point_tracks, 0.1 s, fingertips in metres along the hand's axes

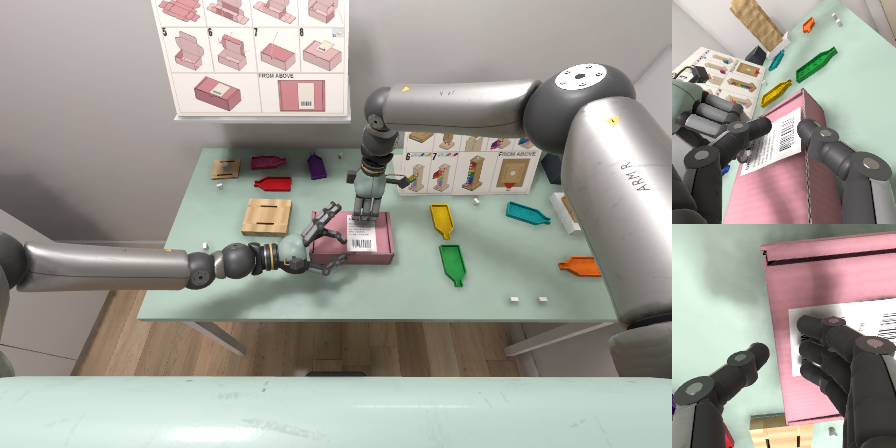R 74 -40 777, -9 61 79, -1 79 -61, 25, tips 0 -22 145, 23 20 147, 0 20 146, -23 21 147. L 11 59 667, 96 -9 26, 3 98 21, 21, tips 0 20 145, 23 -102 129, 0 -18 146, -23 -102 129. Base. Head 0 56. Camera 1506, 0 -56 -83
0: (369.6, 176.2, 0.682)
1: (361.3, 202.4, 0.791)
2: (362.1, 214.6, 0.763)
3 thumb: (0.000, -0.022, 0.145)
4 index: (0.023, 0.020, 0.147)
5 middle: (0.000, 0.020, 0.146)
6 ring: (-0.023, 0.021, 0.147)
10: (288.8, 253.8, 0.636)
11: (339.8, 256.1, 0.671)
12: (339.3, 239.6, 0.663)
13 thumb: (0.000, 0.020, 0.145)
14 index: (0.023, -0.102, 0.129)
15 middle: (0.000, -0.018, 0.146)
16 ring: (-0.023, -0.102, 0.129)
base: (0.000, 0.000, 0.000)
head: (0.002, 0.977)

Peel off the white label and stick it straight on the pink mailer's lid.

0: (370.3, 179.7, 0.691)
1: (361.2, 204.6, 0.800)
2: (362.0, 217.1, 0.773)
3 thumb: (0.000, -0.023, 0.145)
4 index: (0.023, 0.024, 0.150)
5 middle: (0.000, 0.021, 0.147)
10: (288.9, 253.2, 0.636)
11: (339.9, 255.5, 0.672)
12: (339.4, 239.2, 0.664)
15 middle: (0.000, -0.019, 0.146)
16 ring: (-0.023, -0.103, 0.129)
